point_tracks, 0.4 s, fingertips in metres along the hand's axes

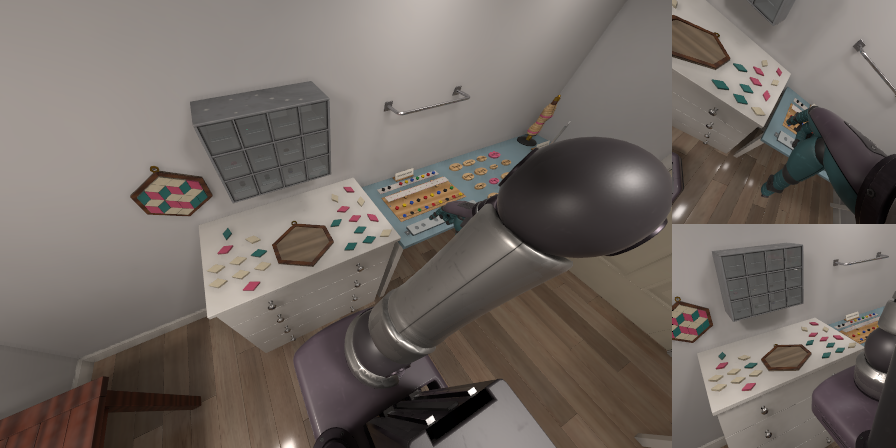R 338 18 701, 0 63 78, -42 -71 57, 72, tips 15 -12 123, 16 105 124, 6 43 74, -10 40 66, -21 39 60. Base. Camera 796, 0 -63 -78
0: (459.7, 201.9, 0.608)
1: (453.7, 239.9, 0.674)
2: (433.3, 218.7, 0.727)
3 thumb: (0.015, -0.012, 0.123)
4 index: (0.016, 0.105, 0.124)
5 middle: (0.006, 0.043, 0.074)
6 ring: (-0.010, 0.040, 0.066)
7 little: (-0.021, 0.039, 0.060)
base: (0.000, 0.000, 0.000)

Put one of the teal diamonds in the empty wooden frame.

0: (459.1, 202.0, 0.607)
1: (453.2, 239.9, 0.674)
2: (432.9, 218.8, 0.726)
4 index: (0.016, 0.106, 0.124)
base: (0.000, -0.015, 0.012)
